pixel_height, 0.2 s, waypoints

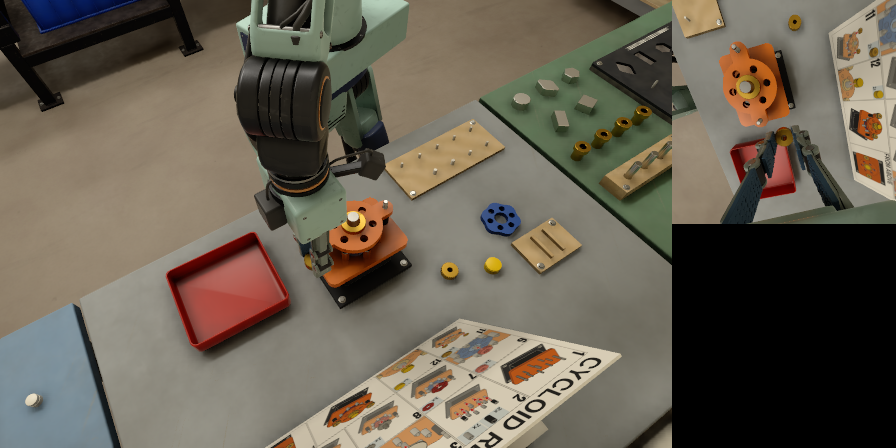R -53 526 281, 0 100 0, 52 0 -85, 27. Base. Camera 682, -3 85 53, 100 4 0

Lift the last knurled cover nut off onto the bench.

R312290124499536499473
